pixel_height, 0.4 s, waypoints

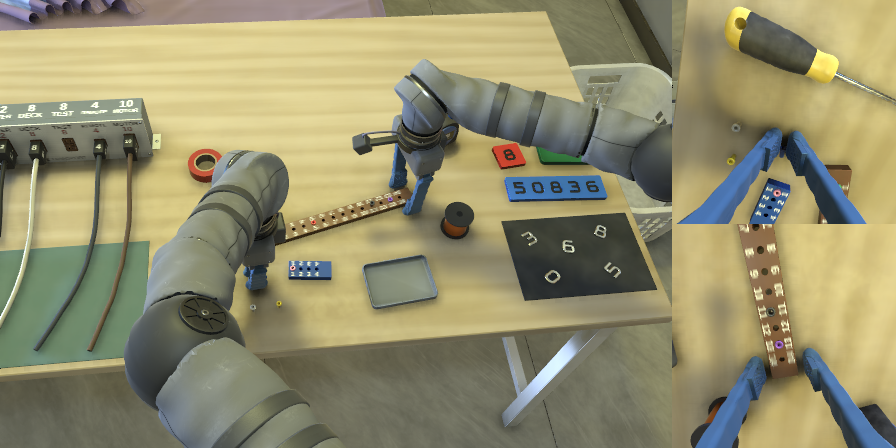R 169 926 662, 1 100 1, -36 0 93, 45. L -83 929 492, -3 100 -1, -23 0 97, 7. Camera 942, 4 84 54, 100 -5 0

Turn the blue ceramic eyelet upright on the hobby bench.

L254273021500500500498
